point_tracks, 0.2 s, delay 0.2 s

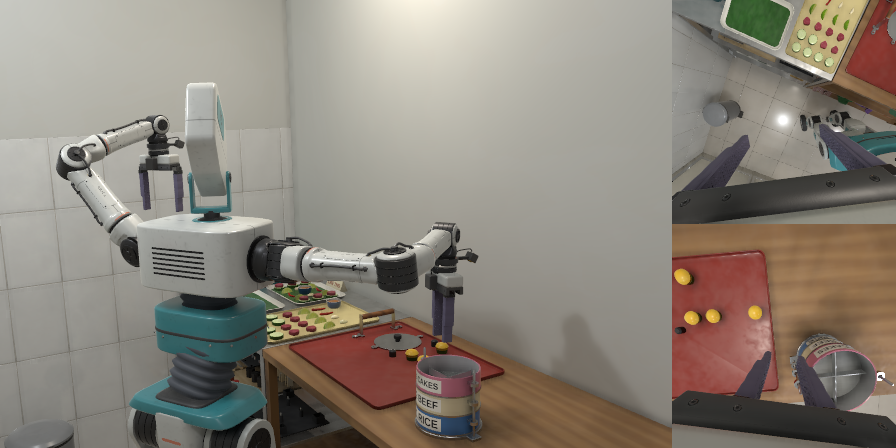R 272 282 1679, 0 99 15, 27 14 -95, 47. L -552 -55 2088, 3 98 17, 87 6 -49, 128. Base. Camera 1568, -3 -99 -17
0: (442.4, 287.4, 1.661)
1: (435.7, 329.2, 1.711)
2: (446.8, 337.1, 1.647)
10: (159.0, 168.3, 2.067)
11: (179.4, 206.9, 2.051)
12: (145.0, 204.9, 2.124)
base: (0.000, 0.000, 0.000)

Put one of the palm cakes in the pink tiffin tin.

0: (434.1, 292.7, 1.761)
1: (431.1, 331.6, 1.813)
2: (436.0, 339.6, 1.748)
10: (159.1, 168.3, 2.067)
11: (179.5, 206.9, 2.052)
12: (145.1, 204.9, 2.124)
